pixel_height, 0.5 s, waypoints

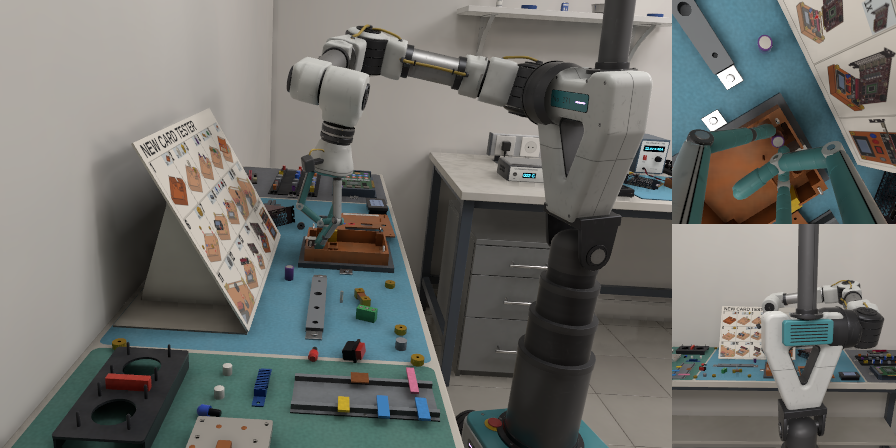R -22 362 1002, -15 99 5, -48 -12 87, 38, tips 0 -18 200, -36 -21 140, -15 8 200. Base. Camera 398, 2 31 95, 100 -6 0

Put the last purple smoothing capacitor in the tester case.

R314224071499505500499t500500500i500500500m500500500 B500500500
